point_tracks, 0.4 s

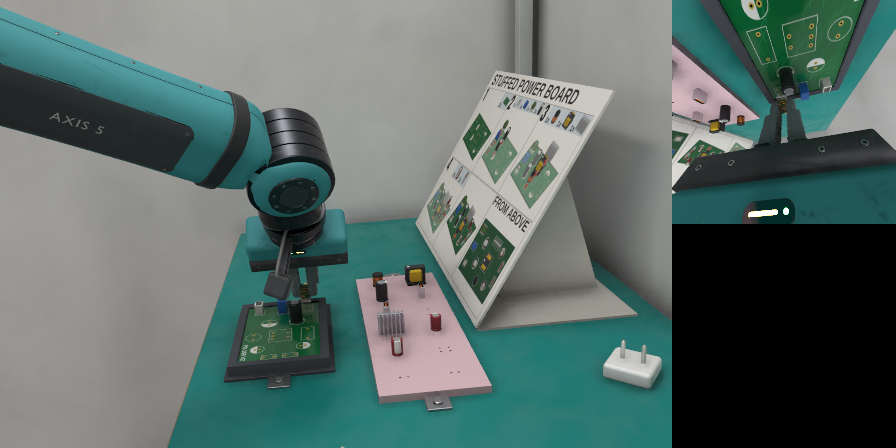R -40 77 771, 4 61 79, -100 9 -2, 9. Camera 344, -8 -95 -29
0: (294.5, 226.6, 0.676)
1: (314.7, 283.2, 0.771)
2: (291.7, 285.4, 0.771)

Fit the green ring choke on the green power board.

0: (294.6, 230.7, 0.678)
1: (313.6, 286.8, 0.773)
2: (292.9, 288.7, 0.773)
